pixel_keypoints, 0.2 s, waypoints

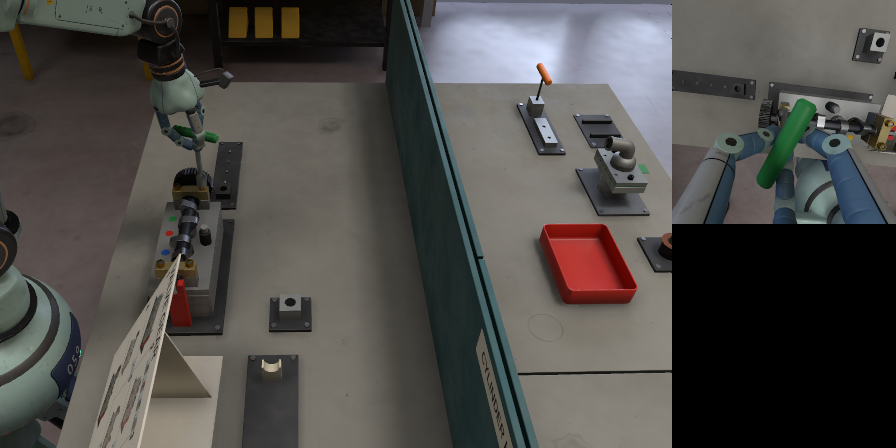R -268 -155 1222, 12 71 69, -35 68 -64, 4, tips 0 -11 147, 10 6 147, -5 5 146. Base. Camera 977, 3 -73 -68

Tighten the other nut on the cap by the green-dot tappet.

R340295493359369497357379499t501514492i488487491m504497498 B500500500
